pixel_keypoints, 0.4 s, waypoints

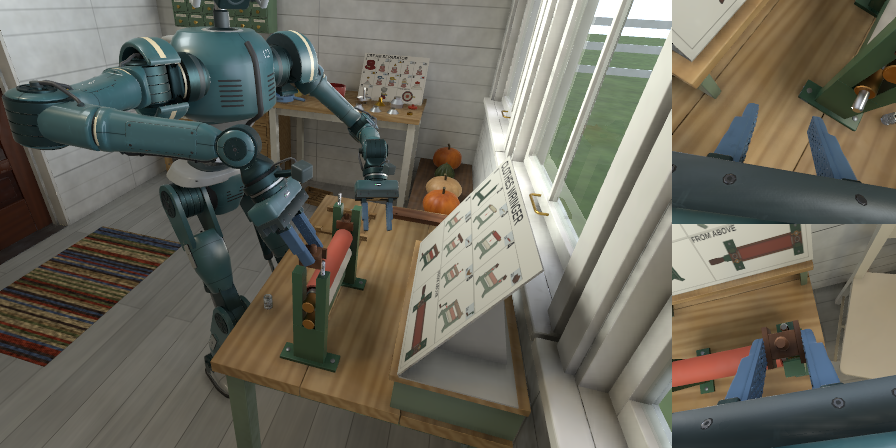R -43 46 663, 51 80 31, -27 49 -83, 35. L 110 6 1020, 2 99 -15, -100 1 -9, 51. Base. Camera 1360, 4 -86 -51

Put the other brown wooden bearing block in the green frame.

R433471516474549492471559535 L539436500
